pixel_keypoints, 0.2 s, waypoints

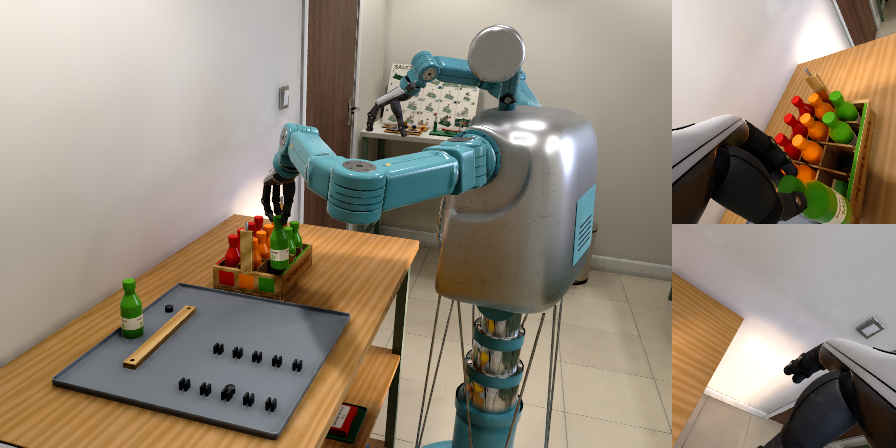R 152 -285 1837, -4 94 34, -83 -22 51, 96, tips 15 -12 123, 21 106 124, 4 106 125. L -129 -17 1390, -2 95 33, 59 27 -76, 16, tips 15 -30 124, 22 -61 125, 4 -62 126. Base. Camera 664, 4 -94 -33

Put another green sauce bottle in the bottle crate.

R552299500566363500533355500 L445399533446476536442471529t501484495i499509497m501506498 B500500500
